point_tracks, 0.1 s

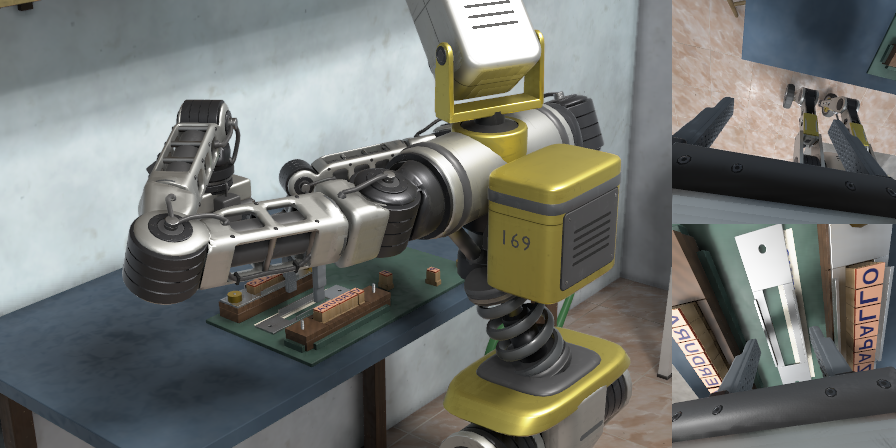R -56 118 2007, 3 93 37, -75 -22 62, 58. L -167 61 1551, 3 93 37, 68 -29 68, 110. Base. Camera 895, -3 -93 -37
0: (300.8, 226.7, 1.962)
1: (320.0, 294.4, 1.983)
2: (288.2, 283.2, 2.031)
10: (208.4, 185.3, 1.506)
11: (248.9, 252.4, 1.595)
12: (178.5, 282.2, 1.507)
base: (0.000, 0.000, 0.000)

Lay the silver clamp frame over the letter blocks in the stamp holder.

0: (301.0, 233.9, 1.968)
1: (320.0, 301.4, 1.989)
2: (288.3, 289.9, 2.037)
10: (208.2, 185.5, 1.507)
11: (248.8, 252.5, 1.595)
12: (178.4, 282.4, 1.507)
